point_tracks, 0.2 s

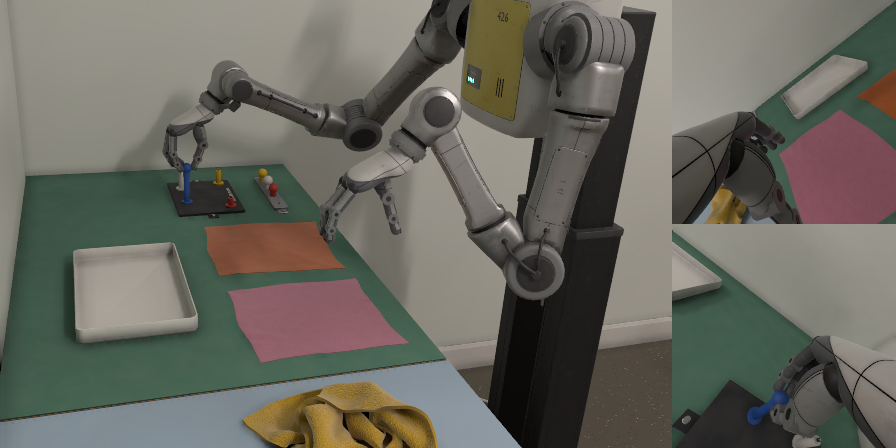R -361 -142 1835, -6 93 37, -95 7 -31, 16, tips 16 33 133, 25 64 135, 6 65 135, -11 59 131. L 43 7 1295, -5 93 37, 95 -7 31, 104, tips 9 10 133, 25 -112 135, 6 -113 135, -11 -113 131. Base. Camera 1477, 5 -93 -37
0: (184.5, 115.3, 1.791)
1: (192.6, 163.8, 1.841)
2: (177.6, 164.4, 1.830)
3: (0.016, 0.033, 0.133)
4: (0.025, 0.064, 0.135)
5: (0.006, 0.065, 0.135)
6: (-0.011, 0.059, 0.131)
10: (364.8, 159.7, 1.250)
11: (393.8, 224.8, 1.314)
12: (325.3, 230.0, 1.276)
13: (0.009, 0.010, 0.133)
14: (0.025, -0.112, 0.135)
15: (0.006, -0.113, 0.135)
16: (-0.011, -0.113, 0.131)
base: (0.000, 0.000, 0.000)

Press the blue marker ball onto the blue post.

0: (184.3, 115.9, 1.791)
1: (189.6, 164.5, 1.839)
2: (181.0, 164.9, 1.833)
3: (0.019, 0.062, 0.123)
4: (0.022, 0.047, 0.128)
5: (0.006, 0.056, 0.131)
10: (363.9, 159.7, 1.251)
11: (393.0, 224.8, 1.314)
12: (324.5, 230.0, 1.277)
